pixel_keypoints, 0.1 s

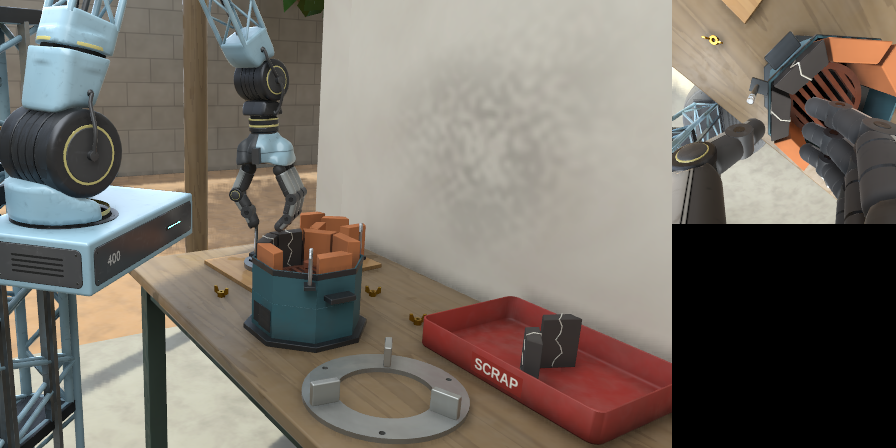R -138 -13 1372, 3 97 24, 98 2 -20, 42, tips 0 -34 176, 30 31 178, 0 31 178, -30 31 178. Base. Camera 576, 5 -96 -26

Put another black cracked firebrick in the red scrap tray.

R429411501416497502448498501t500500500i500499500m500500500r500500500 B500500500
